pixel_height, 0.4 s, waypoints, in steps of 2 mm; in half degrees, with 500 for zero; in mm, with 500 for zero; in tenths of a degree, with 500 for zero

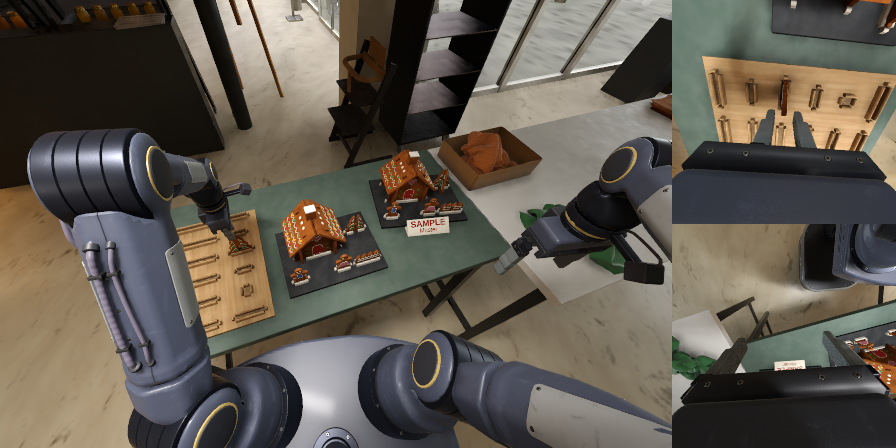R 362 419 215, 0 100 0, -99 0 -12, 110. L -311 612 419, 0 100 0, 32 0 -95, 26. Base. Camera 1537, 0 81 59, 100 0 0

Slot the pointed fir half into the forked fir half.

L231234454500500500474 B500500500
